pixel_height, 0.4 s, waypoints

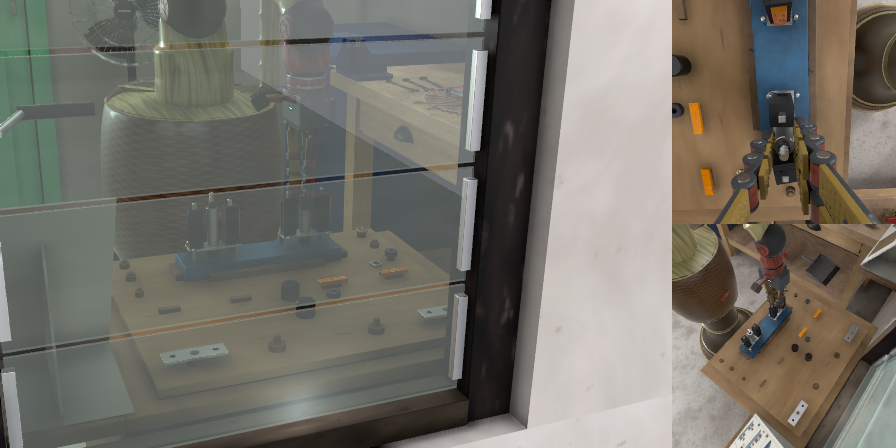R -41 469 1425, 0 100 0, -39 0 92, 18. Base. Camera 596, 1 34 94, 100 -2 0

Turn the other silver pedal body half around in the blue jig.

R304189138500502500482 B500500500
